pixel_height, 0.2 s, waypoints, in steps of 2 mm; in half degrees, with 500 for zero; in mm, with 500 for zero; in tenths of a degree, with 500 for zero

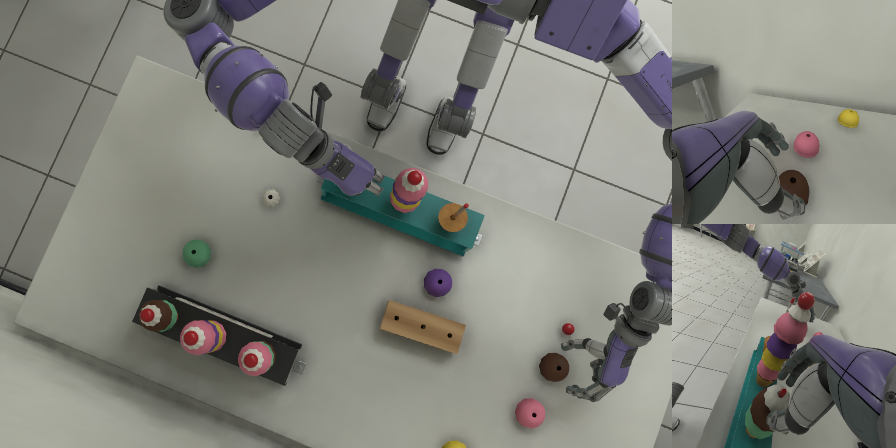R 34 1289 272, 11 98 14, 80 0 -60, 43, tips 15 18 124, 23 76 125, 7 75 125, -10 41 63. L 450 1443 -85, -56 82 -8, -14 -1 99, 65, tips 15 -7 125, 24 -87 125, 6 -88 125, -10 -40 66. Base. Camera 2256, 0 99 13, 100 0 0

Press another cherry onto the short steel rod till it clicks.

R357169484500500500499t500500500i500499500m500500500r500499503 L570367407500500500501t500500500i500500500m500500500r500500499 B500500500
